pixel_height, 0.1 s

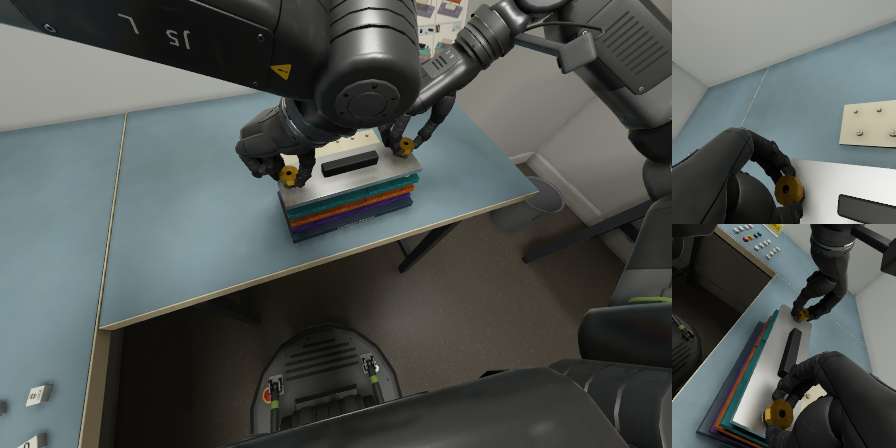R 136 270 312, 0 100 0, -97 0 -26, 23, tips 15 28 124, 24 66 125, 6 66 125, -10 43 55, -22 42 50. L -61 272 236, 0 100 0, 87 0 -49, 23, tips 15 -27 124, 24 -66 126, 6 -65 125, -10 -43 56, -22 -42 51. Base. Camera 398, 4 88 48, 100 -5 0

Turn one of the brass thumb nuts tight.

R405143127500514499485t501520494i499492497m500490496r500500500l500500500 L288174126500513500485t502484495i499510497m499507497r500500500l500500500 B500500500
